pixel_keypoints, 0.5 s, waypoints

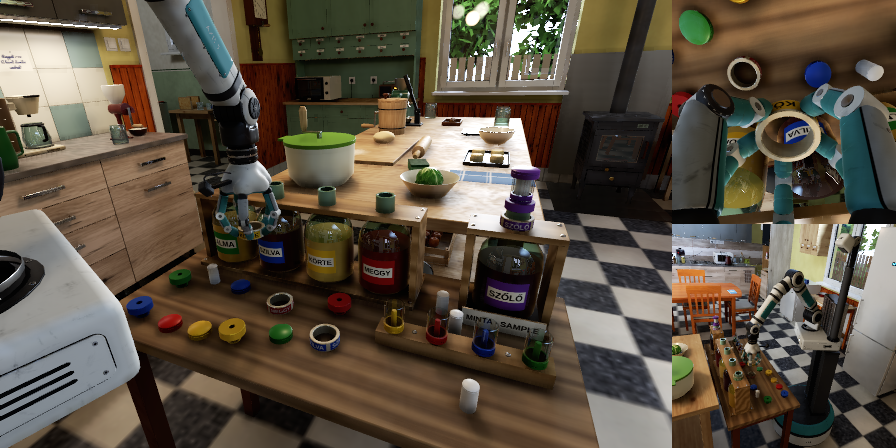R -182 9 788, 3 92 40, -3 -40 92, 50, tips 0 -30 144, 33 -9 146, 21 29 145, -20 26 145, -28 -9 145. Base. Camera 491, -3 -92 -40

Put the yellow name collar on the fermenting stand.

R476320511475409520484400499t500537474i448514455m469457457r532459457l548516456 B500500500
